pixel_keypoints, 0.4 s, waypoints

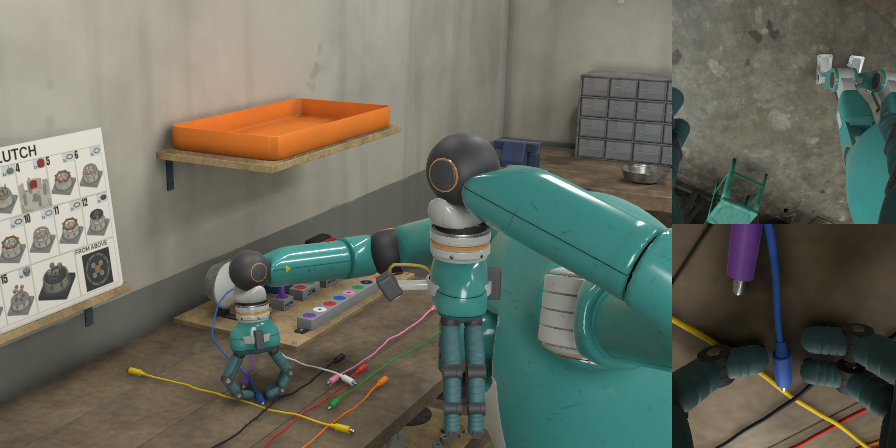R -137 314 1704, 7 99 11, 95 -10 29, 19, tips 0 -18 129, 12 18 130, -12 17 130. L 124 173 990, 0 96 26, -1 -26 96, 126, tips 0 75 145, 12 -74 147, -12 -74 147. Base. Camera 752, 0 -96 -26

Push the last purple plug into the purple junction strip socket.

R418663500416761501431758499t500504500i500494501m500492500 L621583500 B500500500
